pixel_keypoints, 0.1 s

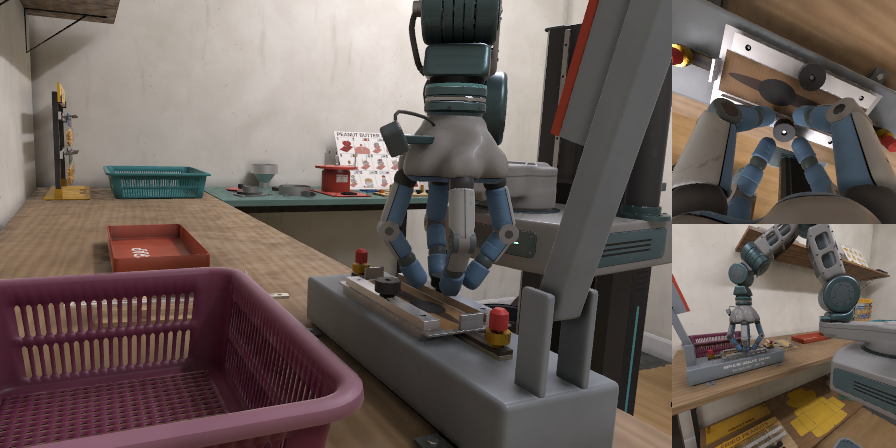R 112 50 576, -3 99 15, -3 -15 99, 34, tips 0 -27 157, 27 0 157, 0 27 157, -27 0 157. Camera 230, 3 -99 -15

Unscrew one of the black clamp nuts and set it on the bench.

R614396500613579507601562493t500505500i496500500m500496500r504500500
